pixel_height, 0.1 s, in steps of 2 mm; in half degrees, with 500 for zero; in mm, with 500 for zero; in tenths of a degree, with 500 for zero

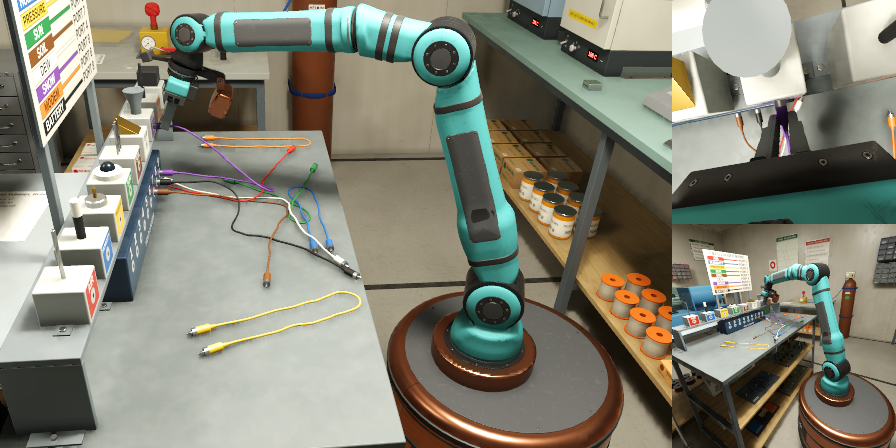R -380 546 1371, -36 93 -5, -13 0 99, 13. Base. Camera 1521, 2 51 86, 100 -4 0

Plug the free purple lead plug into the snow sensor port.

R166122487500500501487 B500500500
